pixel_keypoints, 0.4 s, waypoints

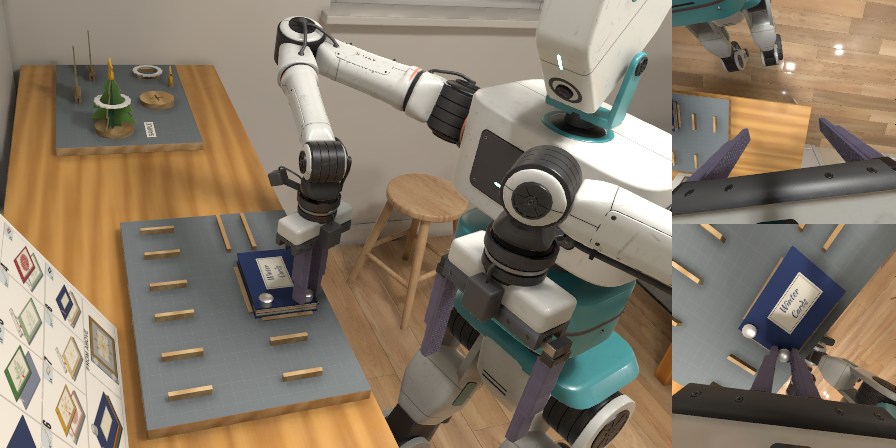R -52 118 1142, -13 82 55, 68 -33 65, 24. L 153 179 733, -13 83 55, 56 52 -65, 128. Base. Camera 792, 12 -83 -55

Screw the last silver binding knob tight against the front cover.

R477515499455605500484594499 L662616501 B500500500
